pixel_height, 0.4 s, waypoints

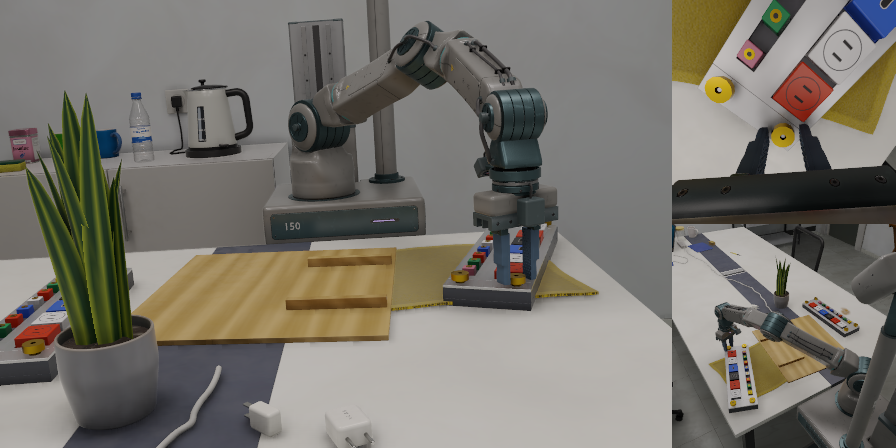R 238 306 962, 0 100 0, 93 0 38, 34. Base. Camera 355, -2 22 98, 100 7 0

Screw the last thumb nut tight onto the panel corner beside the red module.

R516267057500503500500 B500500500
